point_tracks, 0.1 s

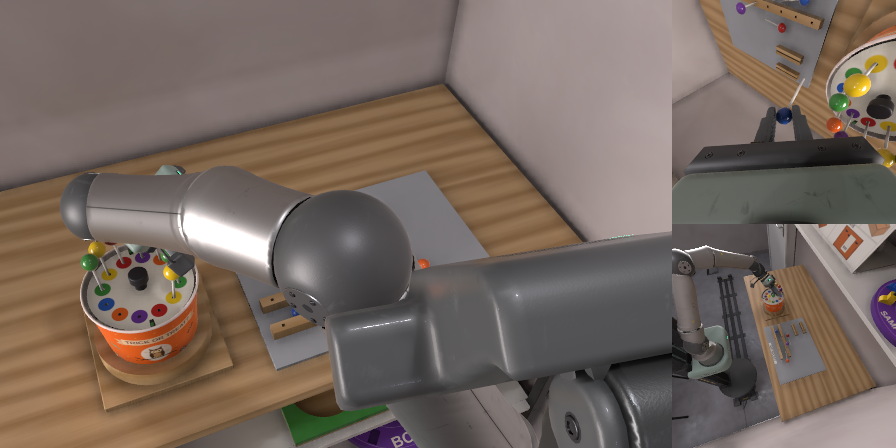R -201 -18 946, 26 0 97, -65 74 18, 22. Camera 944, 3 -67 -74
0: (147.4, 208.0, 0.830)
1: (201.9, 198.8, 0.942)
2: (183.4, 221.1, 0.949)

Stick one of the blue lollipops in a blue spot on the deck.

0: (124.1, 216.9, 0.822)
1: (179.0, 213.6, 0.935)
2: (168.1, 221.8, 0.940)
